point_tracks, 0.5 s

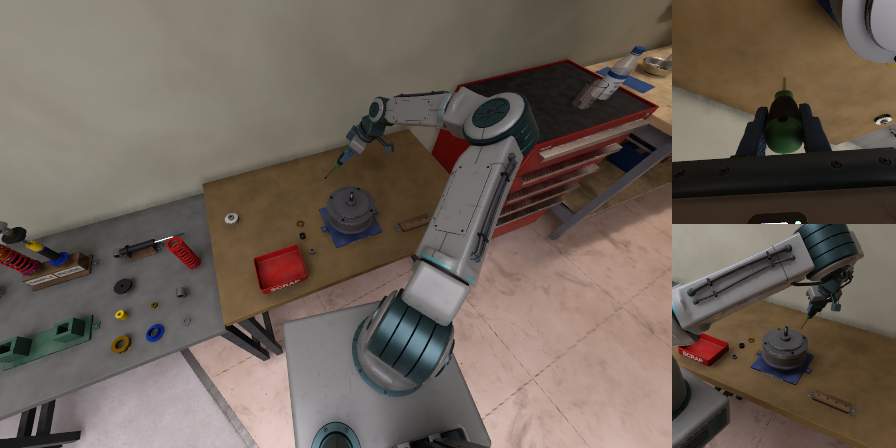R 36 -239 922, -45 35 82, -39 76 -53, 31. Base. Head -12 55. Camera 795, 0 -57 -82
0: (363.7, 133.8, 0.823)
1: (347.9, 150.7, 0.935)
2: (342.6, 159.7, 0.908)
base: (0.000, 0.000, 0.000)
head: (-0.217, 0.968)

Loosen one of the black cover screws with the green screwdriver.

0: (350.8, 116.0, 0.757)
1: (351.5, 142.5, 0.871)
2: (340.0, 145.5, 0.862)
head: (-0.216, 0.968)
